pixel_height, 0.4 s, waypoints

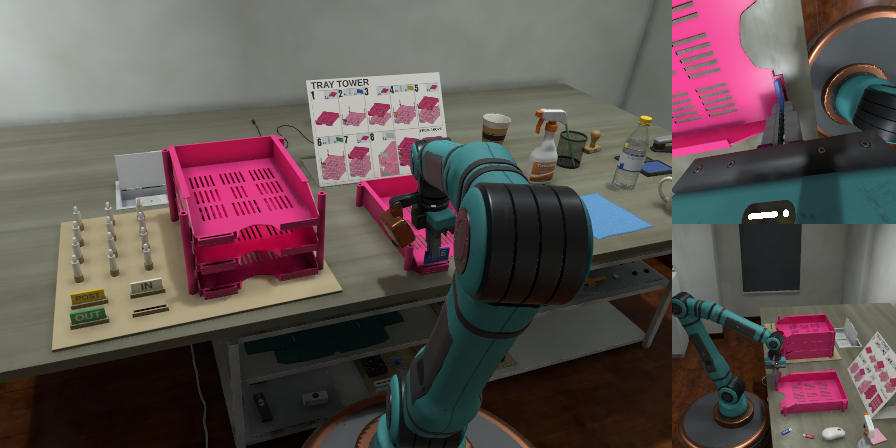R 240 675 1011, 13 99 4, 33 0 -94, 4. Camera 734, 2 52 85, 100 -4 0

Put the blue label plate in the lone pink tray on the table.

R431252053500500500496
